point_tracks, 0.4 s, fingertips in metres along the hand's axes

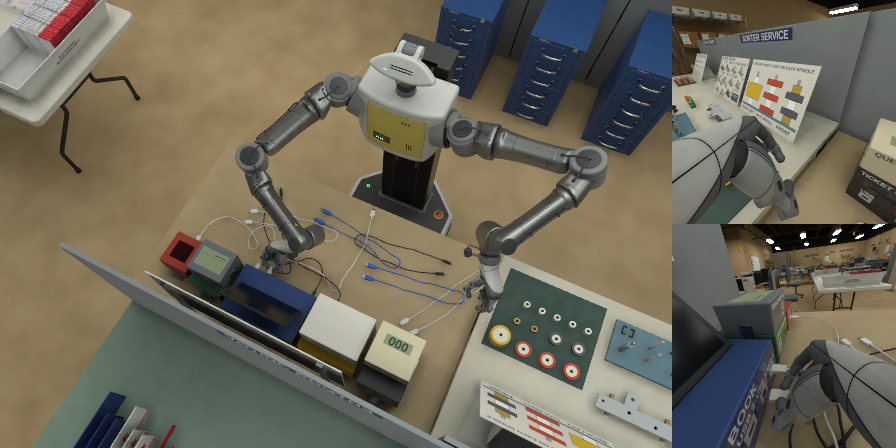R -239 167 1930, -28 83 49, -83 -46 31, 3, tips 17 37 122, 20 64 124, 7 49 67, -11 47 59. L 429 247 1647, -40 63 67, -55 -75 38, 15, tips 16 -29 122, 18 -73 124, 7 -47 80, -11 -44 71. Base. Camera 1838, -5 -43 -90
0: (277.4, 242.1, 1.871)
1: (272.4, 270.0, 1.926)
2: (267.5, 267.0, 1.933)
3 thumb: (0.017, 0.037, 0.122)
4 index: (0.020, 0.064, 0.124)
5 middle: (0.007, 0.049, 0.067)
6 ring: (-0.011, 0.047, 0.059)
10: (494.5, 280.3, 1.567)
11: (467.8, 297.1, 1.653)
12: (475.0, 306.1, 1.640)
13 thumb: (0.016, -0.029, 0.122)
14 index: (0.018, -0.073, 0.124)
15 middle: (0.007, -0.047, 0.080)
16 ring: (-0.011, -0.044, 0.071)
base: (0.000, 0.000, 0.000)

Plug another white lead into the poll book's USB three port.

0: (277.0, 241.7, 1.870)
1: (271.4, 269.3, 1.926)
2: (267.2, 266.6, 1.932)
3 thumb: (0.019, 0.056, 0.114)
4 index: (0.022, 0.044, 0.113)
10: (494.5, 280.4, 1.567)
11: (467.9, 297.2, 1.654)
12: (475.0, 306.1, 1.640)
13 thumb: (0.016, -0.028, 0.122)
14 index: (0.017, -0.073, 0.124)
